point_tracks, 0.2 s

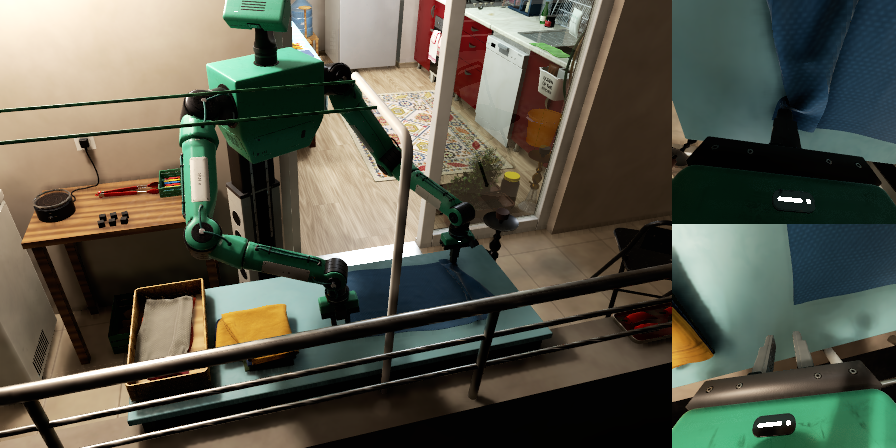R 17 313 1514, 10 84 54, 98 -18 10, 26. L 437 134 1890, 0 81 59, -97 13 -19, 0. Base. Camera 2013, 1 -82 -58
0: (336.9, 297.5, 1.449)
1: (333.2, 329.6, 1.512)
2: (348.4, 326.4, 1.516)
10: (456.9, 233.2, 1.819)
11: (449.8, 259.3, 1.888)
12: (454.8, 258.5, 1.892)
base: (0.000, 0.000, 0.000)

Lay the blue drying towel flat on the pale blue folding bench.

0: (336.9, 297.5, 1.449)
1: (333.2, 329.6, 1.512)
2: (348.3, 326.4, 1.516)
10: (458.3, 233.2, 1.821)
11: (451.1, 259.2, 1.890)
12: (456.1, 258.5, 1.894)
